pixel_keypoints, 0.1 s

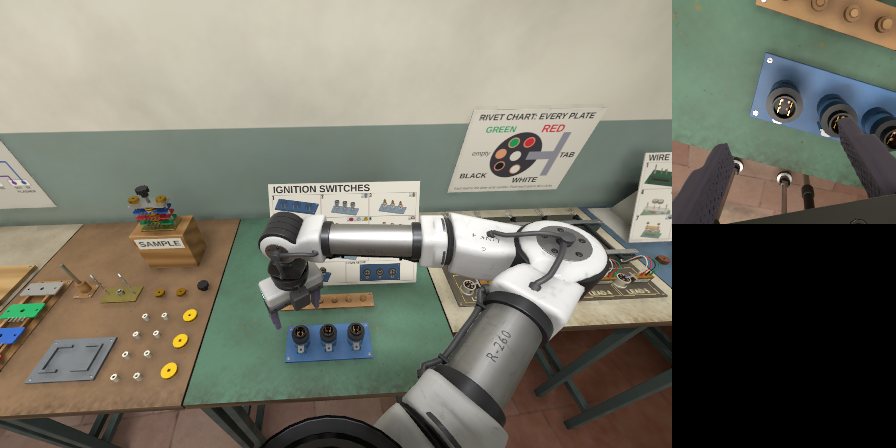R -84 188 587, -1 75 67, 84 -36 41, 80. Base. Camera 681, 0 -75 -66

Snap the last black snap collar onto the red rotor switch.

done
